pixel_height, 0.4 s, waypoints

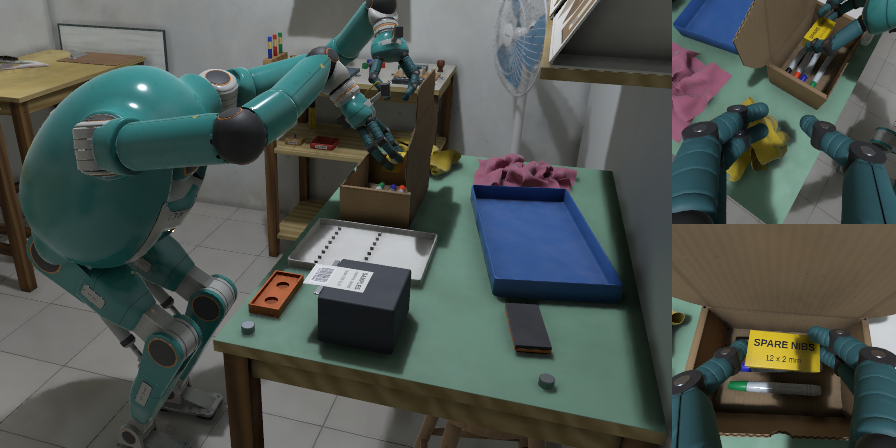R 123 438 1241, 64 74 -21, -21 -10 -97, 60, tips 0 -42 145, 12 31 146, -12 40 147. L 143 362 1456, 14 77 -63, -98 0 -21, 30, tips 0 24 146, 12 -23 147, -12 -23 147. Base. Camera 548, 0 43 90, 100 -1 0

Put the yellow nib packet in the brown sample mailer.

R393171075500500500486t500504500i500501500m500493500 L396092186500500500501t500500500i500500500m500500500 B500500500
